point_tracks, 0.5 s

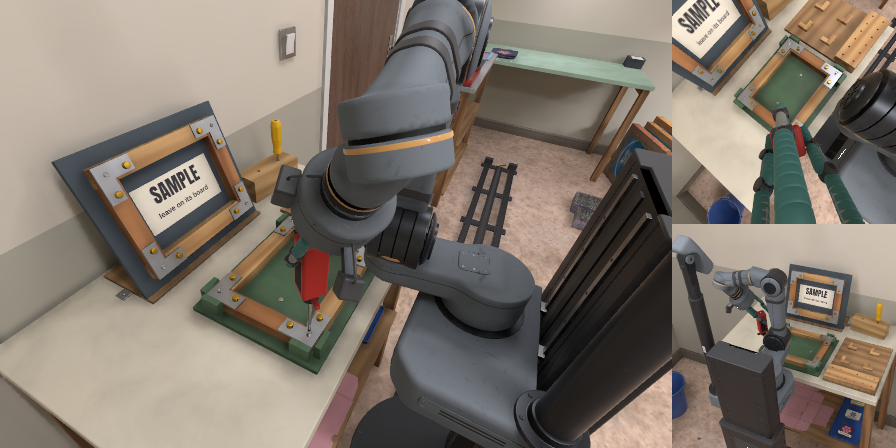R -42 32 523, -29 33 90, 63 -64 44, 49. Base. Camera 582, 7 -78 -62
0: (328.6, 216.8, 0.416)
1: (290.4, 260.9, 0.508)
2: (321.7, 229.6, 0.539)
base: (0.000, 0.000, 0.000)

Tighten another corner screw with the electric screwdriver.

0: (329.1, 221.2, 0.419)
1: (293.3, 262.0, 0.514)
2: (320.0, 235.1, 0.540)
